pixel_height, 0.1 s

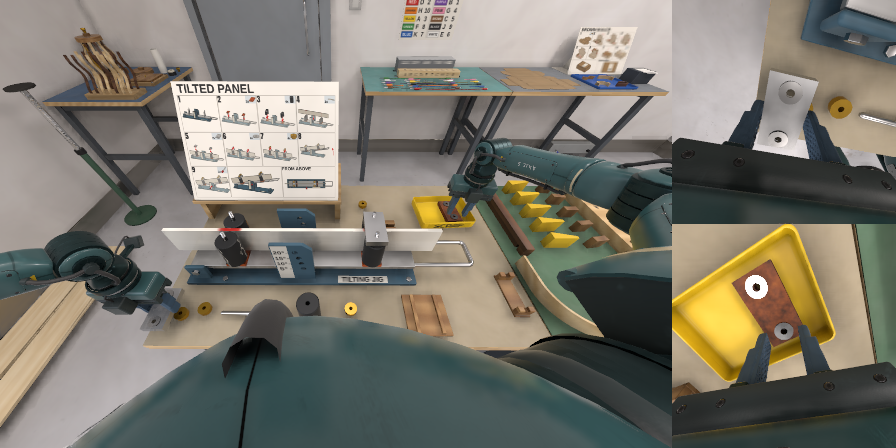R 384 505 498, 0 100 1, 98 0 -20, 34. L -391 498 191, 0 100 1, 100 0 0, 48. Base. Head -15 49. Camera 551, 0 75 66, 100 0 0

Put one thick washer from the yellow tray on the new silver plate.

R455213034 L160306053500500500483 B500500500
